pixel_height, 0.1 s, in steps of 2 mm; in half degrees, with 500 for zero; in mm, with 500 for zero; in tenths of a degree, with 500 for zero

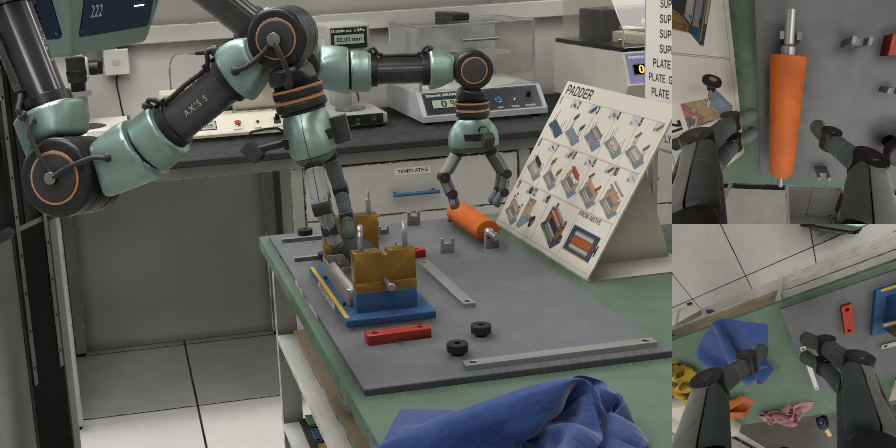R -17 311 1276, 20 98 -4, 10 2 100, 35, tips 0 -26 145, 12 25 147, -12 25 147. L 227 433 1974, 0 100 0, -98 0 -20, 58, tips 0 38 145, 12 -37 147, -12 -37 146. Base. Camera 1332, -1 23 97, 100 5 0

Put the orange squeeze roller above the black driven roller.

R335231510500500500499t500500501i500500500m500500500 L471212435500501500501t500500500i500500500m500500500 B500500500
